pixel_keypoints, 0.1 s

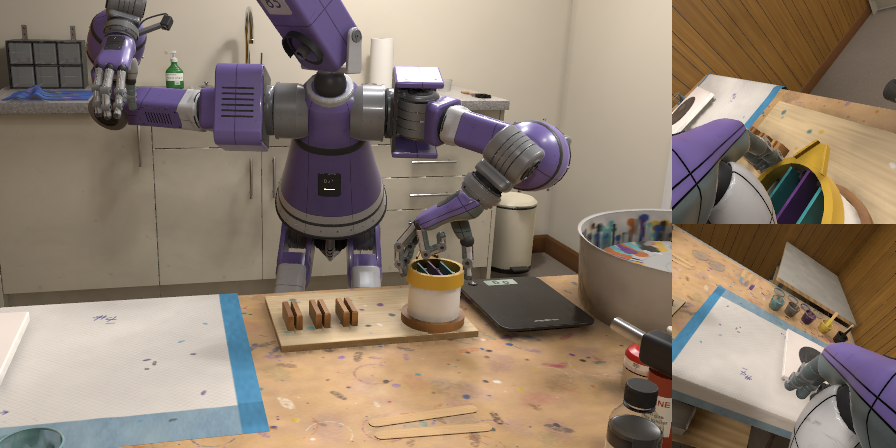R -408 -222 1382, -2 96 28, -2 28 -96, 96, tips 15 -12 123, 21 106 124, 4 106 125, -13 107 122. L 163 74 1164, -3 97 24, 98 7 -20, 85, tips 15 2 124, 23 -99 126, 7 -98 126, -11 -43 56. Base. Camera 1250, 2 -96 -28

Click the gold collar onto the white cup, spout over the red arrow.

R284230500 L602470503627581504571574502t503452494i498525502m500525498r500500500 B500500500
